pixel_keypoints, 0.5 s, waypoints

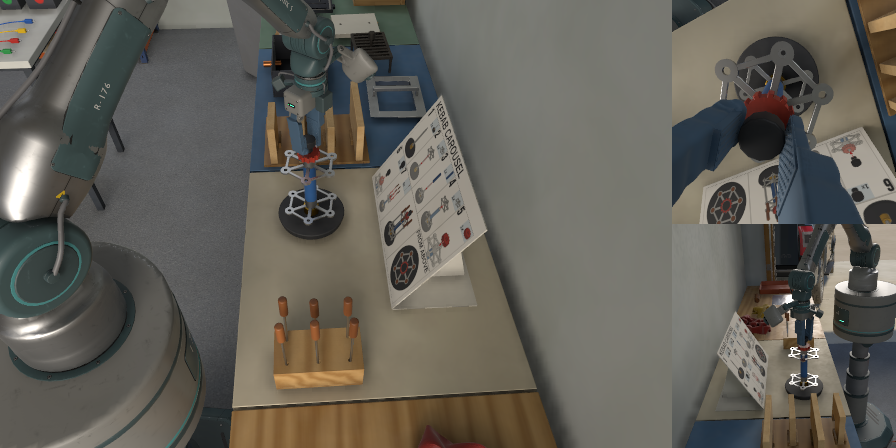R -52 -188 1095, 0 66 75, 61 -59 52, 32. Base. Camera 944, 1 -66 -75

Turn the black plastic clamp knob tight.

R476311490475379505483380478 B500500500
